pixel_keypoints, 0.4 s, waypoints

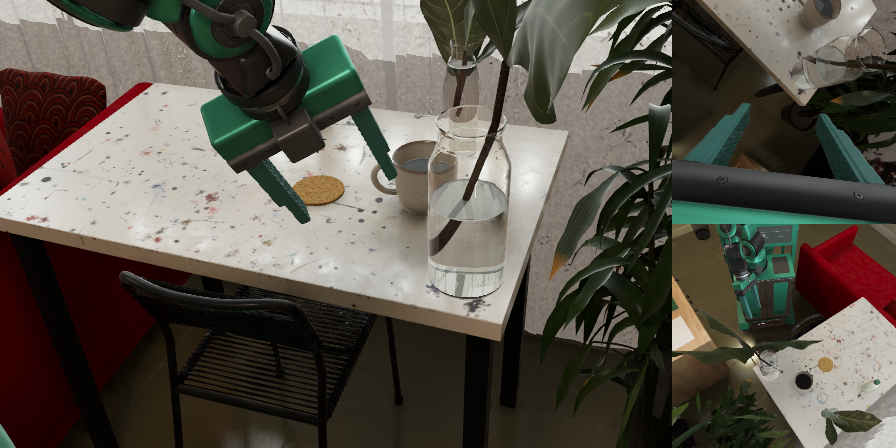R 6 -37 744, 34 43 84, 89 -45 -13, 85. Camera 674, -8 -82 -57

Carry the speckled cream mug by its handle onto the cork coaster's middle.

R452319630467467589534388610
